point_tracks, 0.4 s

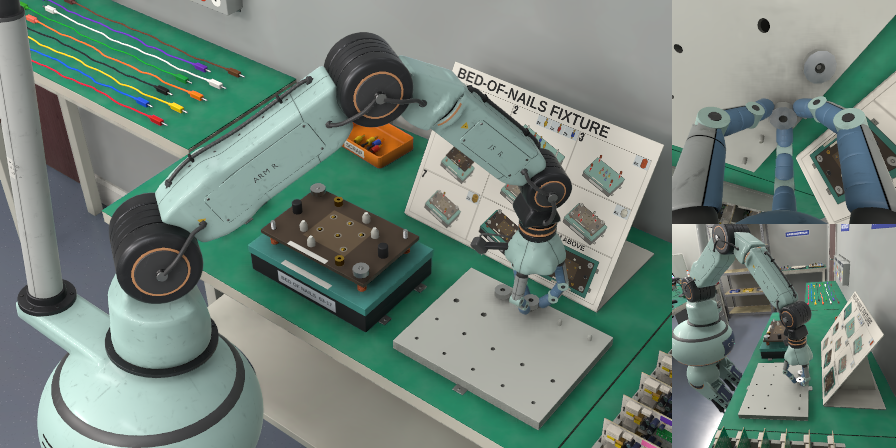R 325 126 1758, 6 77 64, 61 -53 59, 22, tips 0 -20 146, 16 10 147, -15 10 146. Base. Camera 2081, -5 -77 -64
0: (535.0, 244.2, 1.681)
1: (523.9, 305.9, 1.746)
2: (536.6, 291.4, 1.770)
3: (0.000, -0.020, 0.146)
4: (0.016, 0.010, 0.147)
5: (-0.015, 0.010, 0.146)
base: (0.000, 0.000, 0.000)

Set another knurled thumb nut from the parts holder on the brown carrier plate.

0: (519.1, 217.6, 1.664)
1: (513.8, 279.0, 1.731)
2: (516.5, 268.2, 1.751)
3: (0.000, -0.014, 0.144)
4: (0.009, 0.006, 0.143)
5: (-0.007, 0.005, 0.142)
